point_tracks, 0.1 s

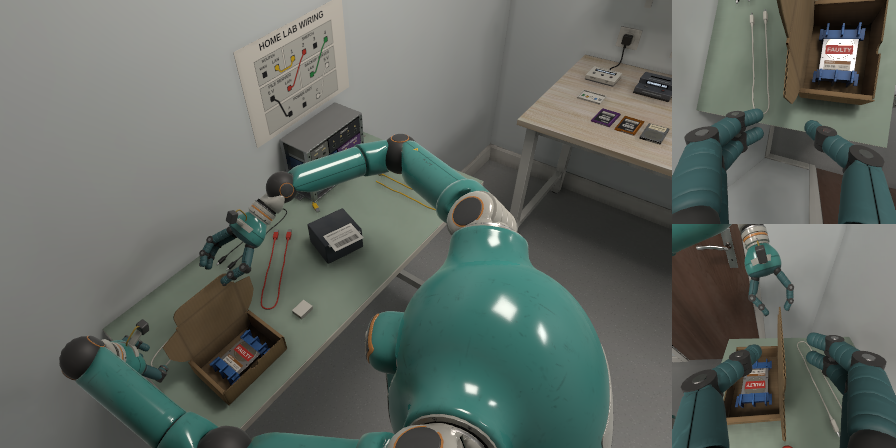R -264 103 1121, -61 79 -7, -72 -51 47, 49, tips 0 -34 145, 12 33 146, -12 33 147. L -395 292 1078, 14 28 95, 82 50 -27, 45, tips 0 32 145, 12 -31 147, -12 -31 147. Base. Camera 1077, -9 -71 -70
0: (249.5, 226.6, 1.129)
1: (225.6, 278.1, 1.104)
2: (206.6, 260.8, 1.137)
3: (0.000, -0.034, 0.145)
4: (0.012, 0.033, 0.146)
5: (-0.012, 0.033, 0.147)
10: (119.4, 358.4, 0.964)
11: (161.4, 368.5, 1.069)
12: (139.4, 350.8, 1.087)
13: (0.000, 0.032, 0.145)
14: (0.012, -0.031, 0.147)
15: (-0.012, -0.031, 0.147)
base: (0.000, 0.000, 0.000)

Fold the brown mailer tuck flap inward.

0: (250.6, 231.1, 1.137)
1: (225.6, 281.2, 1.114)
2: (209.7, 266.4, 1.145)
3: (0.000, -0.030, 0.145)
4: (0.012, 0.028, 0.146)
5: (-0.012, 0.028, 0.147)
10: (119.4, 358.4, 0.964)
11: (161.4, 368.6, 1.069)
12: (139.3, 350.8, 1.087)
13: (0.000, 0.031, 0.145)
